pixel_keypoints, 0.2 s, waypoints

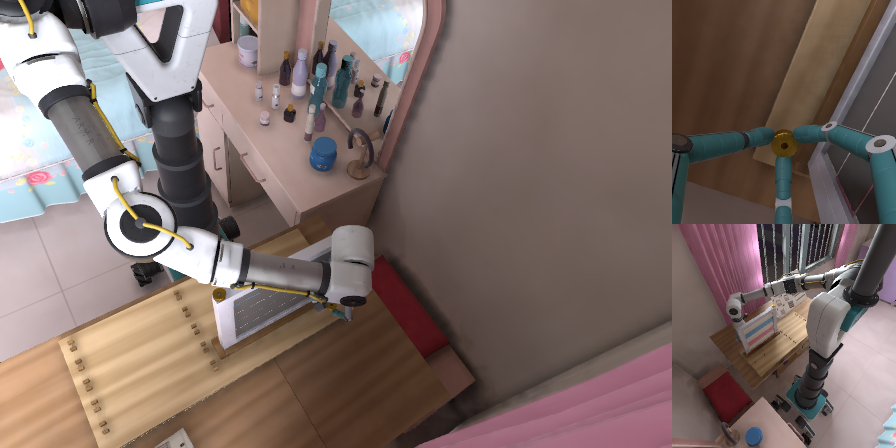R -10 192 1094, -14 50 85, -43 -81 40, 19, tips 0 -16 199, 14 8 200, -14 7 199. Base. Camera 1109, 15 -54 -83

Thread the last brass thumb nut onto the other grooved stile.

R507567441501607449496592444t500505499i490495497m509495497
